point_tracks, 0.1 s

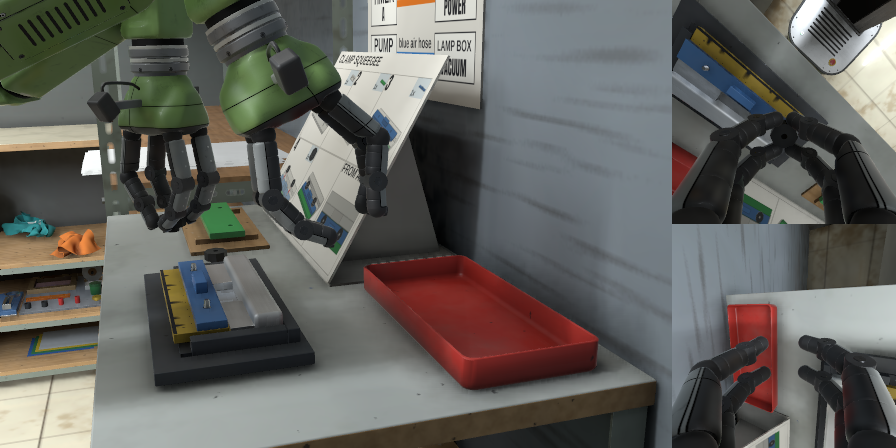R 6 -8 591, 46 86 21, -85 49 -17, 30, tips 18 -23 147, 18 23 147, -18 23 147, -18 -23 147. L -179 -11 777, 2 97 24, -84 -12 53, 2, tips 19 9 146, 18 -9 147, -18 -9 146, -18 9 146. Base. Camera 1155, -2 -97 -25
0: (273.2, 82.0, 0.566)
1: (368.1, 198.5, 0.595)
2: (316.2, 228.4, 0.587)
3: (0.018, -0.023, 0.147)
4: (0.018, 0.023, 0.147)
5: (-0.018, 0.023, 0.147)
6: (-0.018, -0.023, 0.147)
10: (161.8, 101.6, 0.748)
11: (163.6, 212.0, 0.783)
12: (178.2, 214.2, 0.771)
13: (0.019, 0.009, 0.146)
14: (0.018, -0.009, 0.147)
15: (-0.018, -0.009, 0.146)
16: (-0.018, 0.009, 0.146)
base: (0.000, 0.000, 0.000)

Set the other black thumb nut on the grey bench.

0: (245.7, 77.0, 0.598)
1: (321.7, 198.1, 0.630)
2: (269.0, 219.8, 0.620)
10: (151.4, 99.7, 0.795)
11: (156.3, 203.2, 0.834)
12: (164.0, 206.5, 0.817)
13: (0.018, 0.010, 0.146)
14: (0.018, -0.009, 0.146)
15: (-0.018, -0.008, 0.145)
